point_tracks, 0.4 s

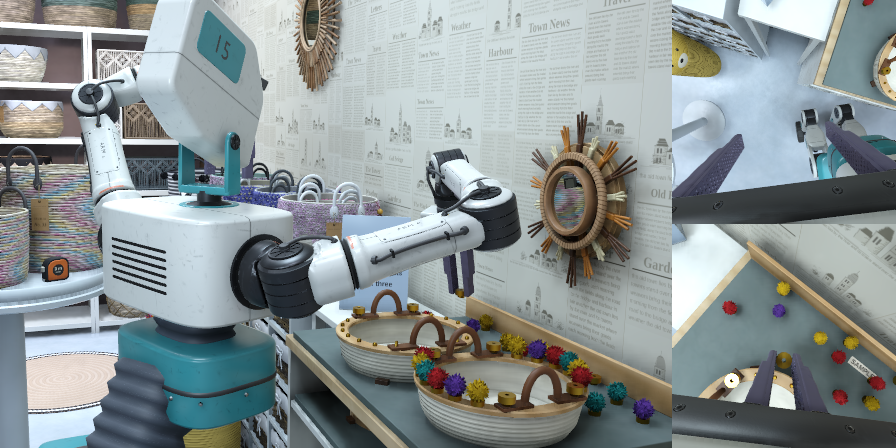R 254 129 1483, 15 93 35, 78 11 -62, 24. L -240 -117 1625, -2 99 14, 70 11 -70, 128. Base. Camera 1274, 2 -99 -14
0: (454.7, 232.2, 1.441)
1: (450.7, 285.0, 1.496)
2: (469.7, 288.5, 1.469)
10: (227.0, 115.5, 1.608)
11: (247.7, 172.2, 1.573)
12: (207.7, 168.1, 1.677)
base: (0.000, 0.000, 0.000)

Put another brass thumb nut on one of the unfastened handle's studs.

0: (454.1, 232.1, 1.328)
1: (455.1, 290.6, 1.375)
2: (464.6, 292.3, 1.363)
10: (226.9, 115.5, 1.608)
11: (247.7, 172.2, 1.573)
12: (207.7, 168.1, 1.677)
